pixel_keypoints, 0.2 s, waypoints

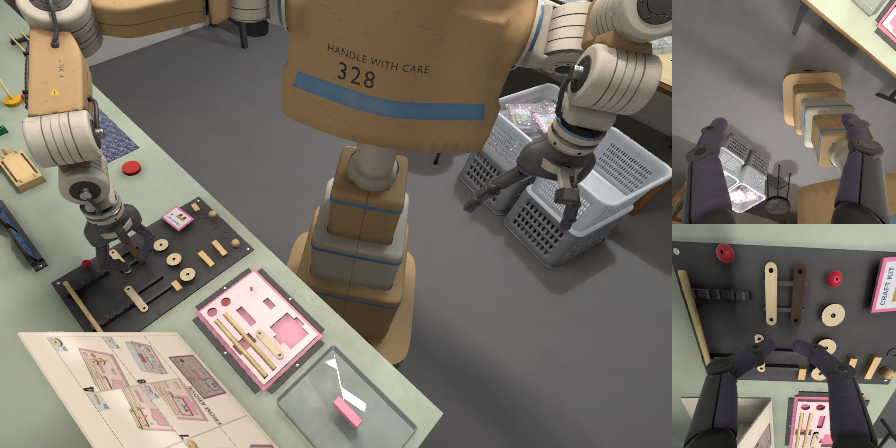R -397 71 795, -7 61 79, 70 -53 48, 18, tips 0 -18 146, 0 17 147. L 286 -16 631, -8 61 79, -98 -19 5, 126, tips 0 75 146, 0 -74 147. Base. Camera 757, 8 -61 -79

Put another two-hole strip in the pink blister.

R261485514274551511295531514t500500500i500500500 L720399500634470500728497500 B500500500
